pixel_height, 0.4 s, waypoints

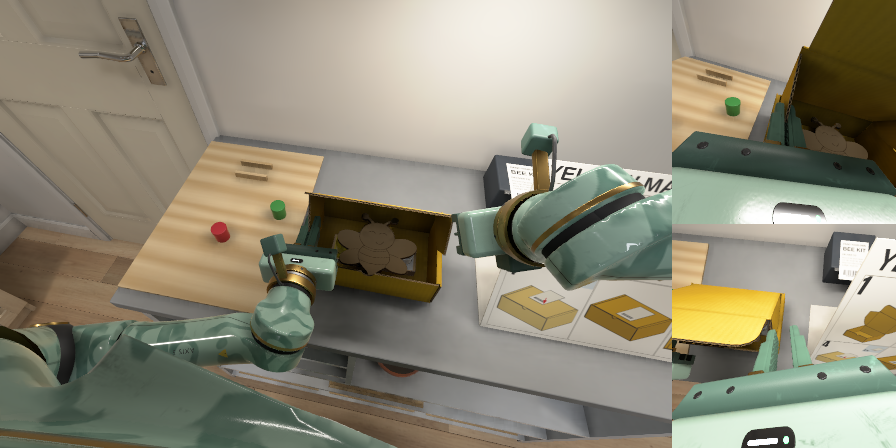R 194 354 250, 6 81 59, 99 -14 9, 18. L -40 452 324, 16 20 97, 99 -4 -15, 2. Base. Head 20 54. Camera 568, 0 81 58, 100 0 0

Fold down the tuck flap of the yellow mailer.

R476194249465459483513 L312224114499500501498 B500500500 E499500
